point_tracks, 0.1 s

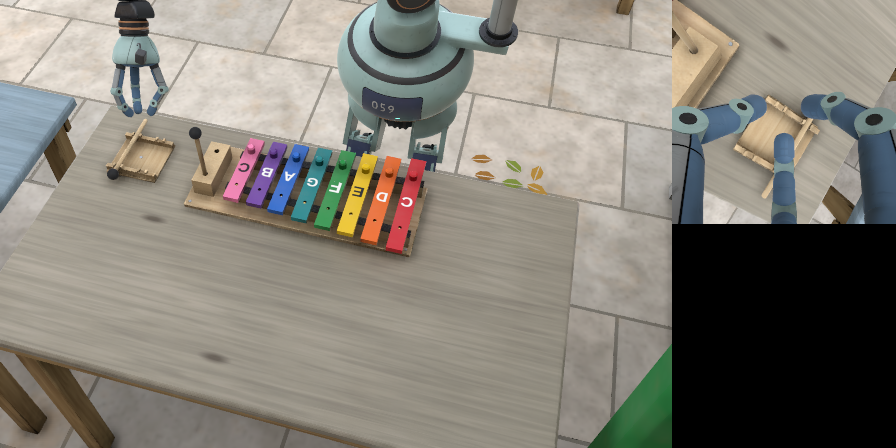R -412 -241 1499, -2 95 31, -99 -7 14, 32, tips 0 -24 146, 21 12 147, -21 12 147. Base. Camera 1235, 0 -60 -80
0: (134.4, 49.0, 1.461)
1: (150.2, 108.3, 1.496)
2: (126.7, 107.2, 1.503)
3: (0.000, -0.024, 0.146)
4: (0.021, 0.012, 0.147)
5: (-0.021, 0.012, 0.147)
base: (0.000, 0.000, 0.000)

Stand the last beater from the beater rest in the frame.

0: (116.6, 69.1, 1.466)
1: (137.1, 122.3, 1.535)
2: (114.6, 119.3, 1.543)
4: (0.021, 0.012, 0.146)
